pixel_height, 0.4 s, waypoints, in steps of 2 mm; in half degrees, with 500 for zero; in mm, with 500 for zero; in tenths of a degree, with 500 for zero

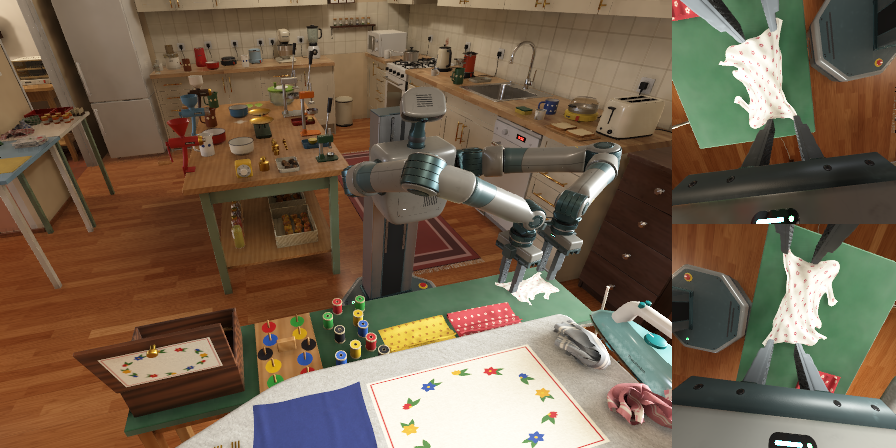R 526 803 880, 1 100 0, 37 0 -93, 38. L 673 805 934, -1 100 0, -23 0 97, 36. Base. Camera 1633, -2 54 84, 100 3 0

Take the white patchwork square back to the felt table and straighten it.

R498277415499511500488 L540265415499496500490 B500500500
